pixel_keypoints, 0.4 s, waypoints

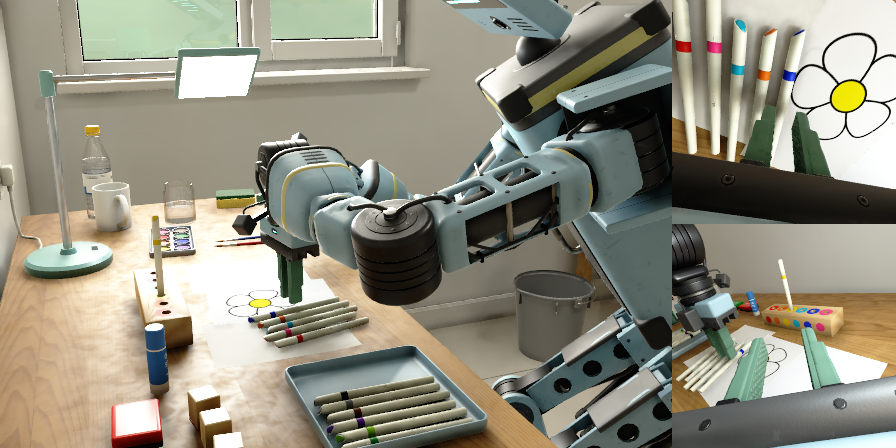R -118 -44 1291, -49 31 -81, -87 -13 48, 34. L -71 109 1106, 2 95 30, -52 -25 82, 18. Base. Camera 461, -1 -96 -29

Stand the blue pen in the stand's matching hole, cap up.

R469437500 L451514505449614504460626505 B500500500
